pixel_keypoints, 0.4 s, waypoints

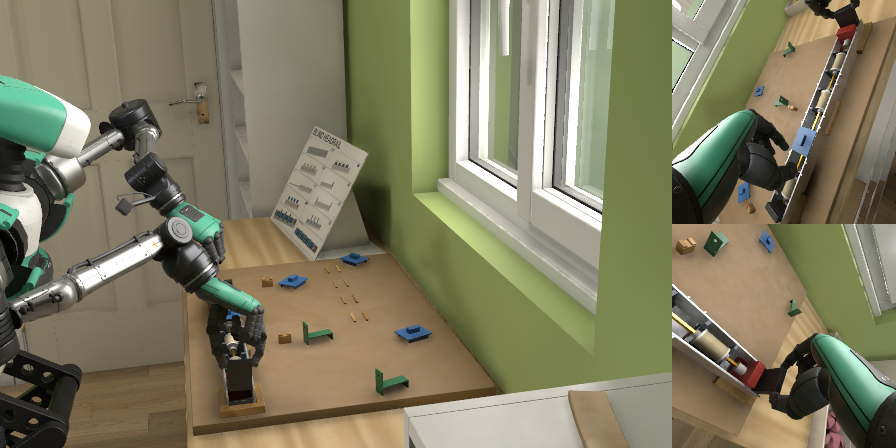R -153 214 1292, 4 100 -1, 98 -3 19, 21, tips 14 22 124, 15 71 125, 7 45 63, -10 43 56, -22 42 51. L -254 94 1577, 9 91 41, -91 -9 40, 9, tips 15 -29 124, 15 -64 126, 7 -43 74, -10 -40 66, -21 -39 59. Base. Camera 686, -4 -95 -30

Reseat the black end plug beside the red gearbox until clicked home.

R396597499394710503410708500t501512498i502488497m500500500r500500501l500500500 L358487500363570499374572500t500500500i500500499m500500499r500500500l500500500
